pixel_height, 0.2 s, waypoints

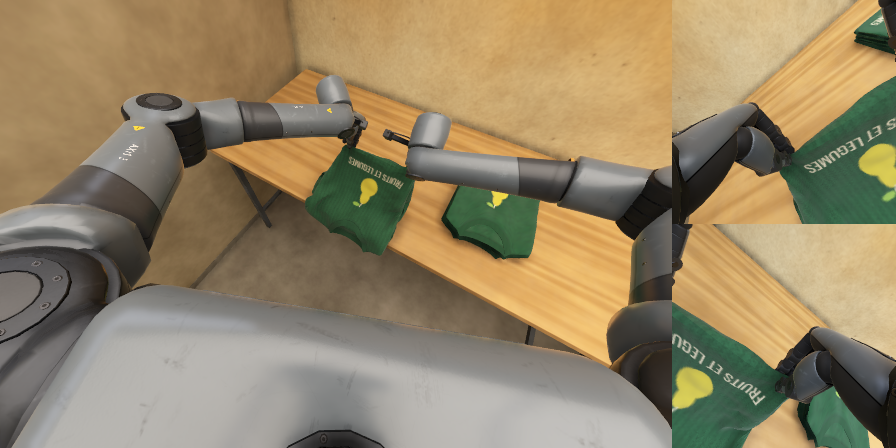R 229 532 473, -5 100 -8, 52 9 85, 2, tips 13 35 124, 24 53 126, 6 55 126, -13 46 120. L 54 531 585, -5 100 -7, -52 -8 -85, 0, tips 13 -39 123, 24 -49 125, 6 -53 125, -13 -47 121. Base. Head 9 62. Camera 733, 0 88 47, 100 0 0

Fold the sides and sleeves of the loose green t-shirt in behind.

R409170200500500500498t509541478i498472486m500485492r501496498 L350144201500499500500t509462478i498524487m500514492r500500500 B504500498
